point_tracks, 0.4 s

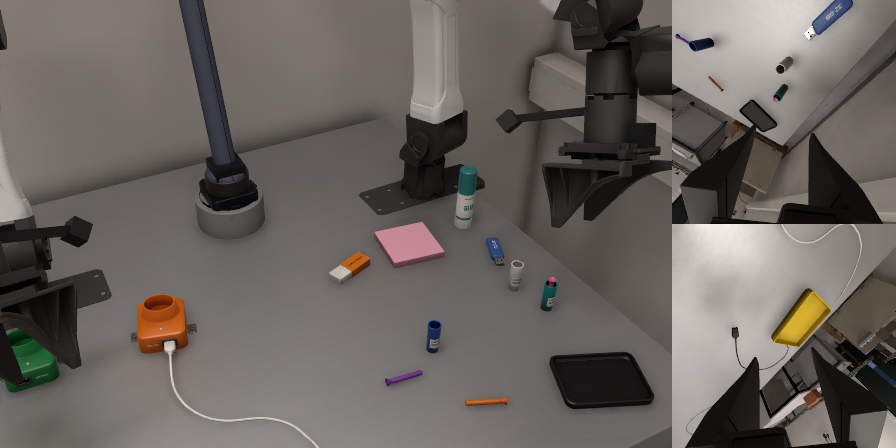R -276 132 701, 30 95 4, 91 -28 -32, 68. L 291 -12 912, 2 99 16, 76 -12 64, 68. Camera 1495, -1 -81 -58
0: (1.8, 242.1, 0.697)
1: (7.1, 372.7, 0.716)
2: (79.2, 352.7, 0.687)
10: (575.3, 114.9, 0.893)
11: (591.4, 209.6, 0.940)
12: (551.8, 217.7, 0.884)

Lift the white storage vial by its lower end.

0: (50.4, 246.3, 0.705)
1: (67.1, 375.2, 0.719)
2: (141.9, 343.3, 0.716)
10: (574.2, 119.2, 0.894)
11: (578.3, 211.9, 0.951)
12: (554.6, 222.1, 0.887)
